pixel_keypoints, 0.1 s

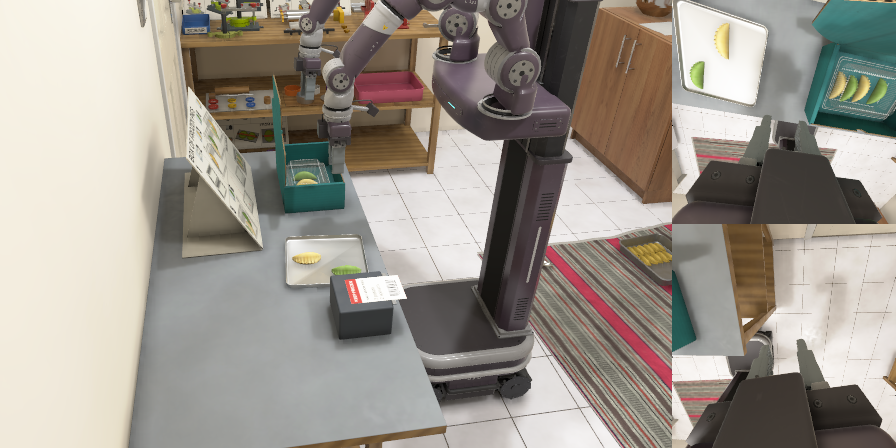R -93 -418 1978, -9 87 49, -33 -49 81, 36. L 1 -146 1504, -2 83 55, -17 -55 82, 36. Base. Camera 888, 1 -83 -56

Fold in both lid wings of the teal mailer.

R473249501473309501468301501 L500341501497400501501417501 B500500500
